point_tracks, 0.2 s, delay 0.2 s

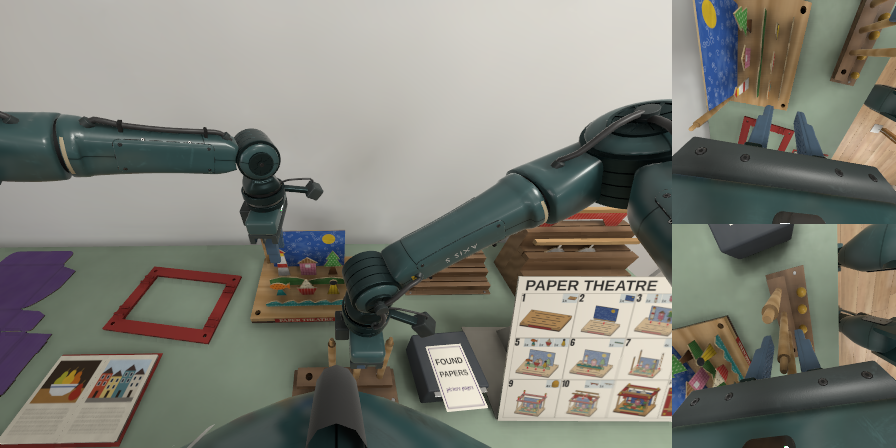R 43 229 462, 0 75 66, 1 66 -75, 30. L -120 52 521, 0 75 66, -1 66 -75, 30. Base. Head 0 41. Camera 627, 0 -75 -66
0: (364.0, 315.9, 0.383)
1: (358.0, 336.2, 0.481)
2: (360.2, 364.9, 0.443)
10: (265.3, 201.2, 0.442)
11: (273.6, 258.2, 0.502)
12: (278.1, 240.0, 0.540)
base: (0.000, 0.000, 0.000)
head: (0.001, 0.722)

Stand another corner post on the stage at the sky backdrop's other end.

0: (363.1, 321.5, 0.394)
1: (357.3, 340.0, 0.492)
2: (359.4, 368.4, 0.455)
10: (265.3, 201.1, 0.442)
11: (273.6, 258.2, 0.502)
12: (278.1, 240.0, 0.540)
